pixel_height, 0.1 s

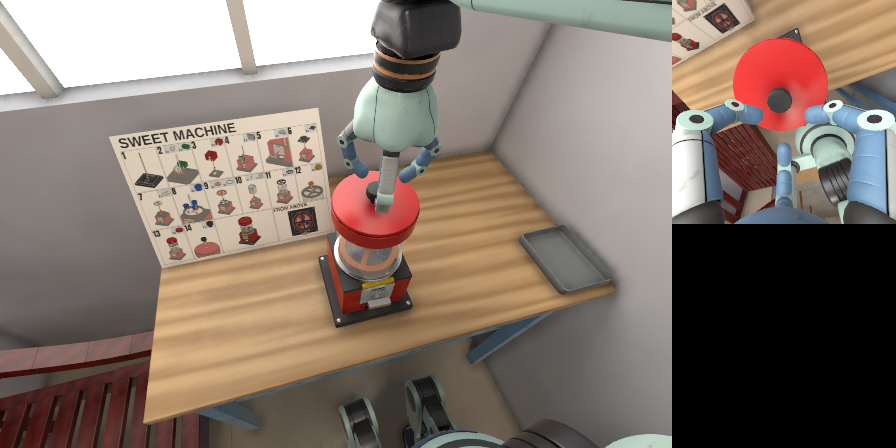R 64 290 294, -1 100 1, 78 1 -62, 51, tips 0 -33 134, 29 17 134, -29 17 134. Base. Camera 619, 0 79 62, 100 0 0

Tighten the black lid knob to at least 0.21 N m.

R396189360500493500526t500484511i515509512m484509512 B500500500
